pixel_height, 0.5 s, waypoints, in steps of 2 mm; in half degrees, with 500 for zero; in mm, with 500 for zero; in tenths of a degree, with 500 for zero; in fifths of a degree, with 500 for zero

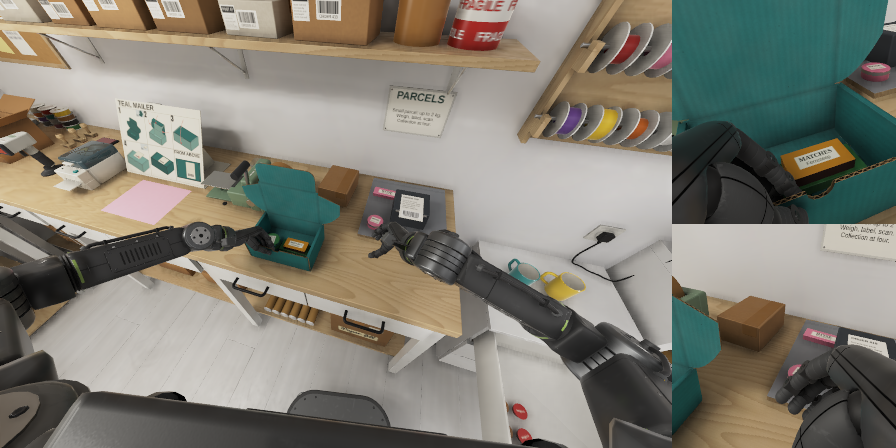R 95 449 325, -55 82 17, 29 0 96, 47, tips 12 9 105, 18 69 106, 3 69 106, -11 69 102, -23 71 92. L -199 556 384, 54 82 -17, -29 0 -96, 1, tips 13 -31 105, 18 -45 105, 3 -44 106, -11 -44 103, -24 -44 92. Base. Head 6 49. Camera 1483, 0 75 66, 100 0 0

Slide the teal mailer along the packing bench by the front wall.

R373244517500500500501i500500500m500500500r500500500l499500499 L281253463500500499499t502479490i499513496m500504497r501504498l501503500 B500500500 E497498
